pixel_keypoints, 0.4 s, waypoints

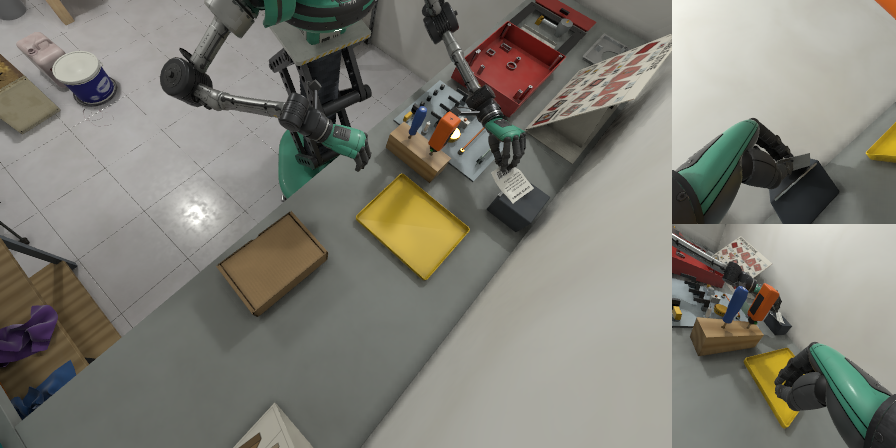R 60 -178 834, 26 39 89, 95 7 -31, 0, tips 15 42 124, 21 53 125, 4 50 125, -12 51 121, -28 53 109. L 480 -164 889, 19 94 29, -23 -24 94, 0, tips 15 -41 123, 22 -51 126, 4 -54 124, -12 -47 121, -28 -50 109. Base. Camera 1673, 6 -38 -92

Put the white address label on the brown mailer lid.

R511356500t501503499i500497499m500498499r500501500l500501500 L670312434668382438674383436t501490496i499508496m501503499r500501500l500499500 B500500500
